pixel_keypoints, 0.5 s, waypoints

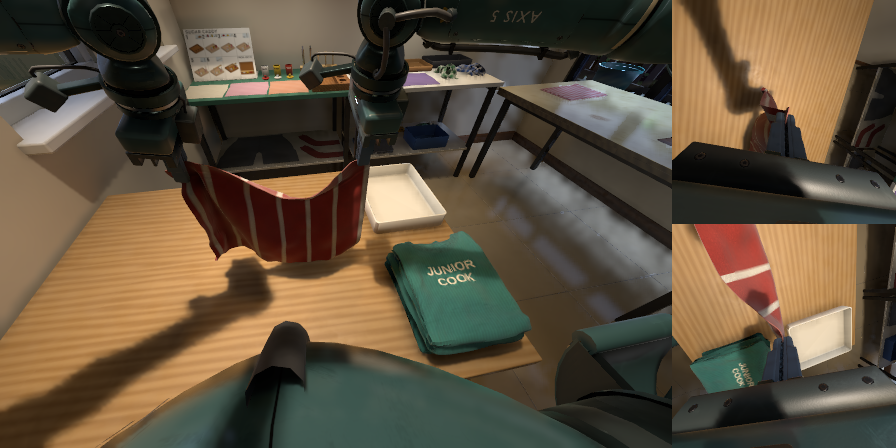R 47 -119 421, -4 49 87, -15 -87 48, 2. L -245 -82 382, -24 49 84, -13 -87 48, 2. Base. Head -10 46. Camera 1316, 0 -69 -72

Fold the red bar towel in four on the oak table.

R538298500527402503525393497 L316319500347416497345428503 B500500500
